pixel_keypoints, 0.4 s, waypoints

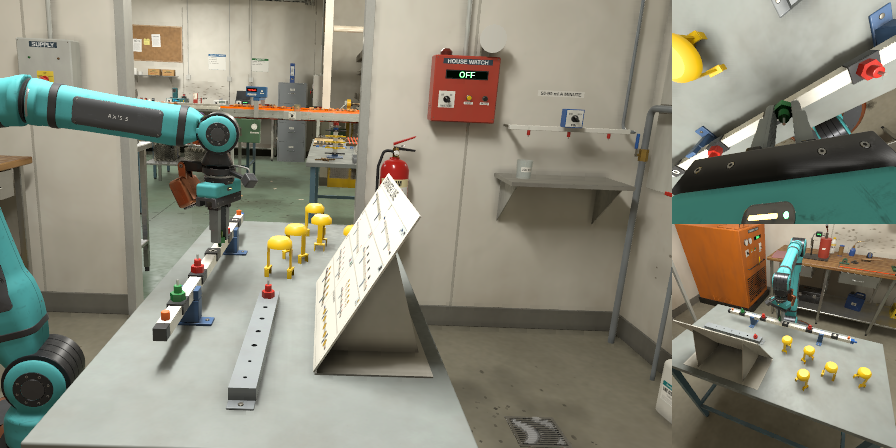R -255 26 1223, -4 97 23, -32 21 -93, 22. Camera 446, 4 -97 -24

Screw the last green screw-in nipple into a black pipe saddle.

R376437525378514517376517533
